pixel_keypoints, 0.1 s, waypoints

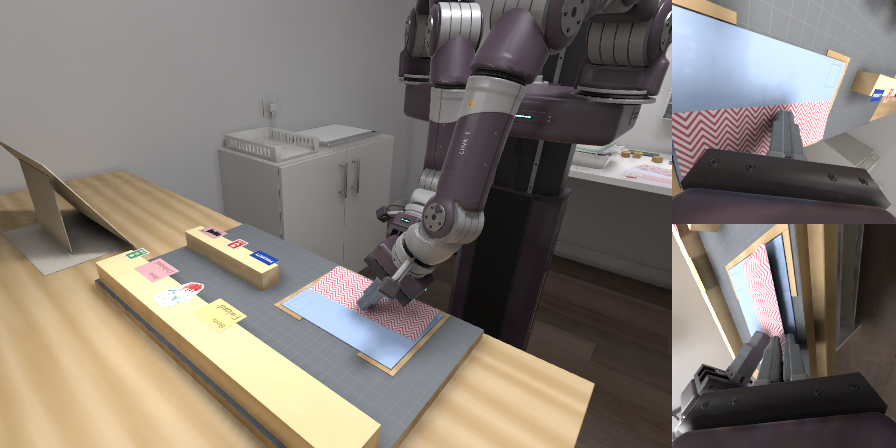R 92 106 725, -50 83 -24, 42 47 78, 8. L 54 131 674, -46 62 64, -63 -74 26, 0. Base. Camera 438, 2 -91 -42

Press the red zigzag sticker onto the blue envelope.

R579500505547576503553586508 L570556505526607503534621503 B500500500
